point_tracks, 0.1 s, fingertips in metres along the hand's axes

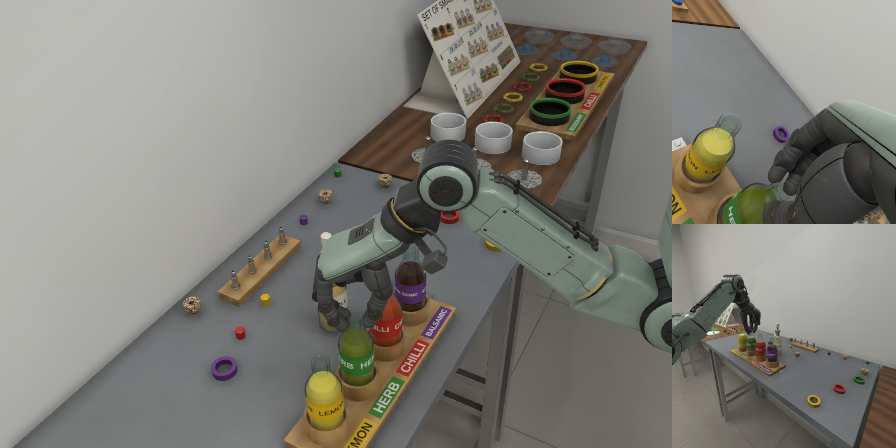R 26 133 919, 6 80 59, -99 -4 16, 17, tips 20 37 148, 31 73 149, 8 72 150, -14 51 68. Base. Camera 810, -6 -80 -59
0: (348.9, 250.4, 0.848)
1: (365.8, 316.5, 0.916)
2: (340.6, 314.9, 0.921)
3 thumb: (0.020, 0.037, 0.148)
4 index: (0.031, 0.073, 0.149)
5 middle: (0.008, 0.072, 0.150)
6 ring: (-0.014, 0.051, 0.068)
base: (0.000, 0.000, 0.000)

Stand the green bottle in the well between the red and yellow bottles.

0: (349.8, 252.4, 0.849)
1: (361.4, 318.0, 0.918)
2: (346.3, 317.0, 0.922)
3 thumb: (0.021, 0.054, 0.144)
4 index: (0.029, 0.065, 0.147)
5 middle: (0.008, 0.063, 0.146)
